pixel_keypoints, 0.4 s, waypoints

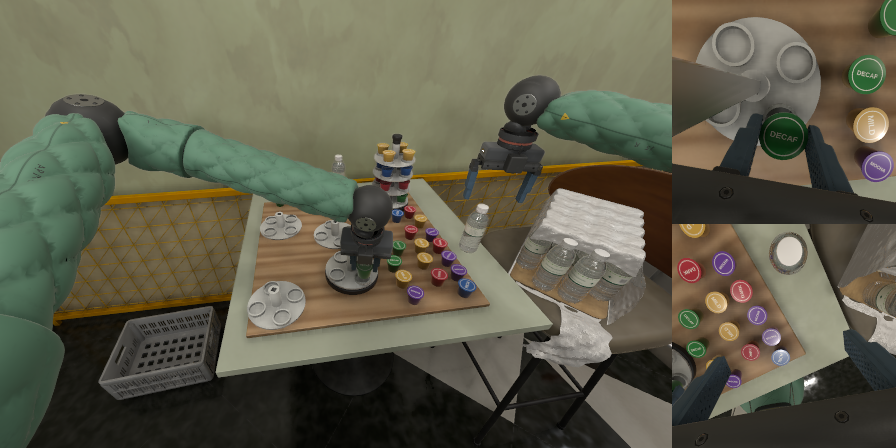R 378 -69 641, 0 81 59, 99 8 -11, 110. L 71 104 668, 4 64 77, 99 8 -12, 41. Base. Camera 566, 0 -81 -59

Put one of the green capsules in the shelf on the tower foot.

R675382498627453499684458499 L530519504538563505516561503 B500500500
